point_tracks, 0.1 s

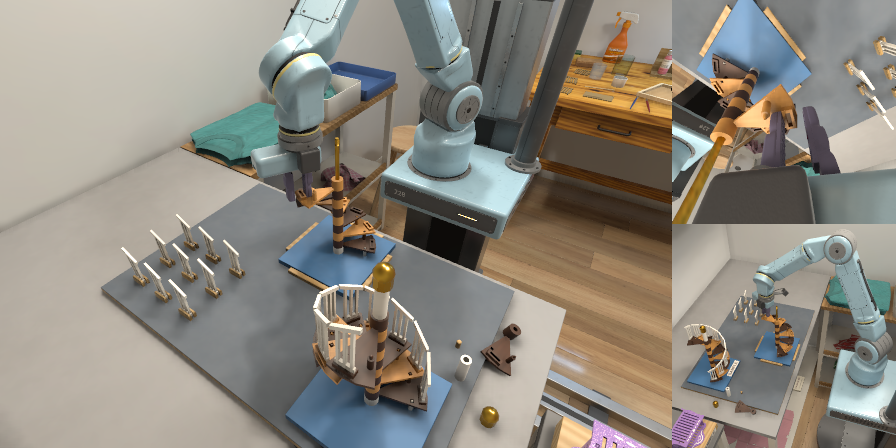R -55 -59 653, 1 77 64, -91 27 -32, 19. Base. Camera 566, -1 -77 -64
0: (298.3, 123.7, 0.577)
1: (313.5, 186.2, 0.659)
2: (292.4, 191.7, 0.647)
base: (0.000, 0.000, 0.000)

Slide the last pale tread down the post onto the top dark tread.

0: (298.2, 120.0, 0.573)
1: (313.3, 183.3, 0.656)
2: (292.1, 188.7, 0.643)
